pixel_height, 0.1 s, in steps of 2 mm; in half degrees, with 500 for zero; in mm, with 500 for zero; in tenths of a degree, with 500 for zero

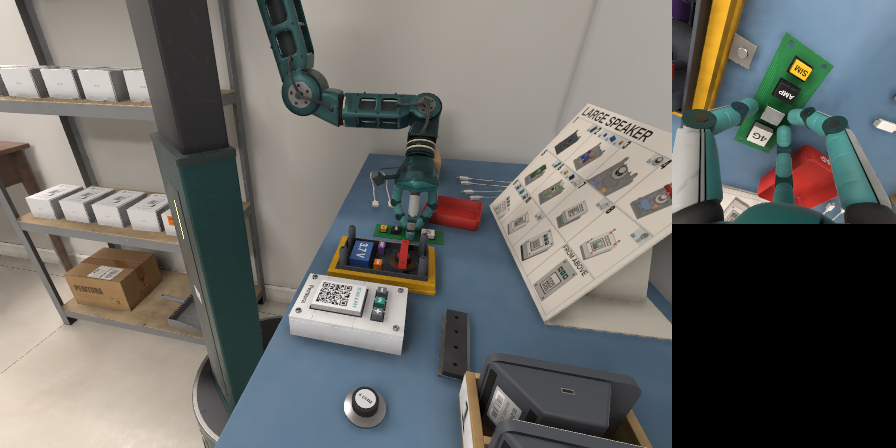R 171 371 677, 0 100 0, 24 1 97, 31, tips 0 -43 152, 12 7 152, -12 7 152. Base. Camera 1239, 0 48 88, 100 0 0

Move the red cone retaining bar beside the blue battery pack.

R411220438500500500499t500500500i500500500m500500500 B500500500
